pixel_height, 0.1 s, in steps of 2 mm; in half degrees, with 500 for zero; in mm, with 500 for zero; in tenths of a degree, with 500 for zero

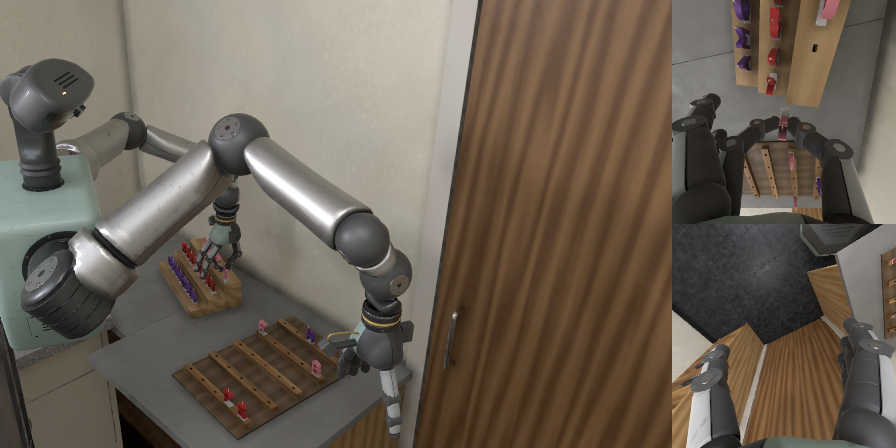R 97 708 782, 0 100 0, -40 0 92, 126, tips 0 -75 145, 23 74 147, 0 74 147, -23 74 147. L -284 986 1621, -5 100 -5, 83 7 55, 5, tips 0 11 145, 23 -77 145, 0 -11 146, -23 -78 145. Base. Camera 2006, 2 45 89, 100 -5 0

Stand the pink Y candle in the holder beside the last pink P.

R372395649 L222256513501503500495t500492497i500500500m500513494r500500500 B500500500
